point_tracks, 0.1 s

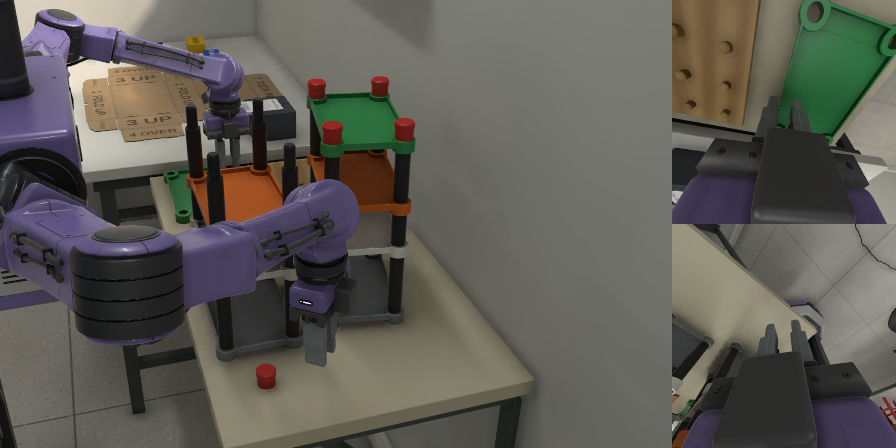R -21 170 1073, -1 87 48, -36 45 -82, 22. L -243 -136 1786, -1 88 48, -93 17 -33, 21. Base. Camera 821, 1 -87 -49
0: (319.6, 273.5, 1.015)
1: (325.2, 339.4, 1.090)
2: (313.6, 357.2, 1.056)
10: (224.4, 112.4, 1.729)
11: (218.7, 164.0, 1.779)
12: (236.3, 161.4, 1.793)
base: (0.000, 0.000, 0.000)

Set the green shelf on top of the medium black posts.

0: (319.7, 273.7, 1.015)
1: (325.3, 339.5, 1.090)
2: (313.7, 357.4, 1.056)
10: (224.5, 118.6, 1.752)
11: (218.7, 168.9, 1.804)
12: (236.3, 166.7, 1.815)
